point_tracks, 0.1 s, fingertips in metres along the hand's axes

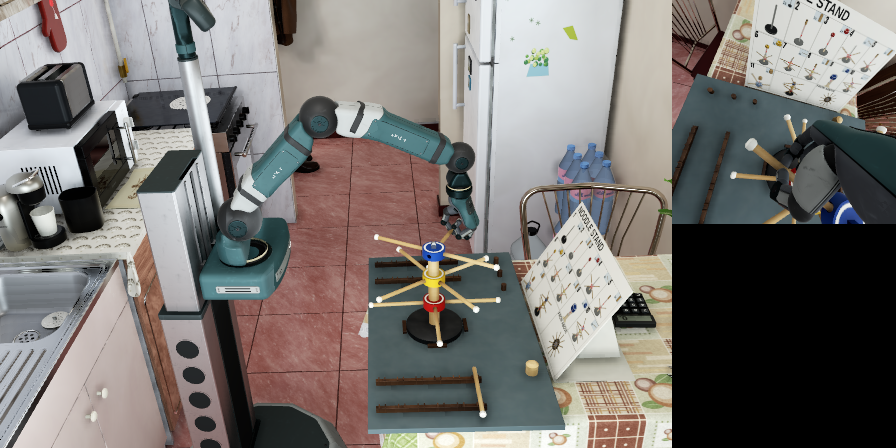R 301 25 1811, -43 56 71, 71 70 -12, 0, tips 17 37 105, 19 54 108, 7 45 63. Base. Camera 1192, -8 -87 -50
0: (474.5, 206.4, 1.726)
1: (445.7, 229.8, 1.812)
2: (451.1, 235.0, 1.810)
3 thumb: (0.017, 0.037, 0.105)
4 index: (0.019, 0.054, 0.108)
5 middle: (0.007, 0.045, 0.063)
base: (0.000, 0.000, 0.000)

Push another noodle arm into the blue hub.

0: (474.7, 206.0, 1.727)
1: (445.8, 229.4, 1.813)
2: (451.3, 234.7, 1.811)
3 thumb: (0.020, 0.056, 0.095)
4 index: (0.024, 0.033, 0.089)
